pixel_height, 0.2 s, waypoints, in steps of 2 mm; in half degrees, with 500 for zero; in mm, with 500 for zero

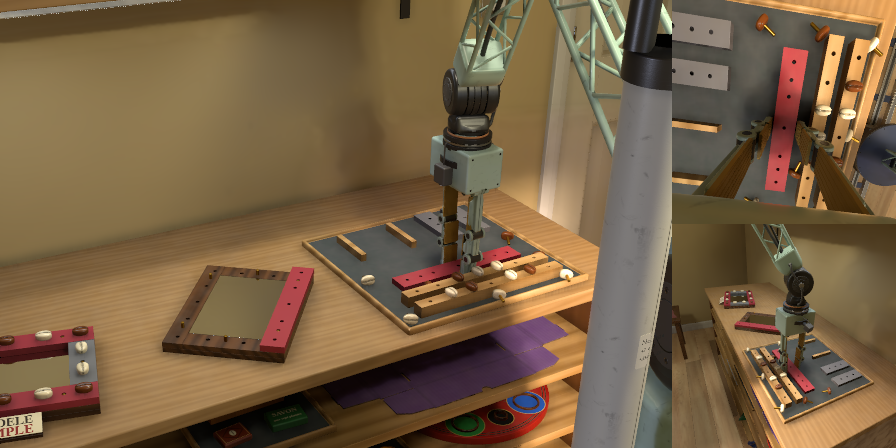R 246 865 1659, 0 100 0, 50 0 -86, 48. Camera 1681, 0 43 90, 100 -1 0

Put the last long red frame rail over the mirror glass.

R458257408501501500485
